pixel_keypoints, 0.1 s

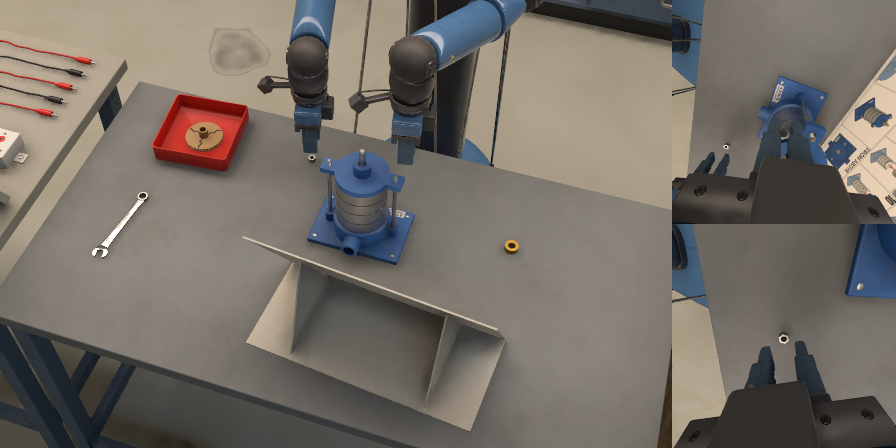R -49 -167 1855, 1 61 79, -10 79 -61, 26. L 125 -125 1646, 1 61 79, -16 78 -60, 12. Base. Camera 1426, -1 -61 -79

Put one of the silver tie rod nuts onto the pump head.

L566328485564407488562394484 B500500500
